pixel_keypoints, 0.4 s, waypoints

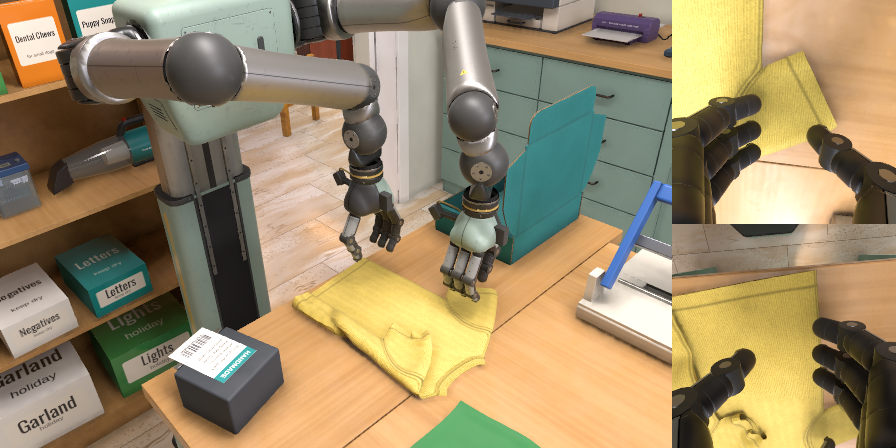R 65 42 1123, 7 85 52, 76 -38 52, 45, tips 0 -32 145, 23 31 147, 0 30 147, -23 31 147. L 246 102 1053, 5 86 52, 72 -39 57, 36, tips 0 28 145, 23 -26 147, 0 -26 147, -23 -26 147. Base. Camera 706, -7 -85 -52

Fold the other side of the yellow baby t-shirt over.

Rt500500500i500500500m500500500r500500500 L638521517644592518624615515t500500500i500500500m500500500r500500500 B500500500
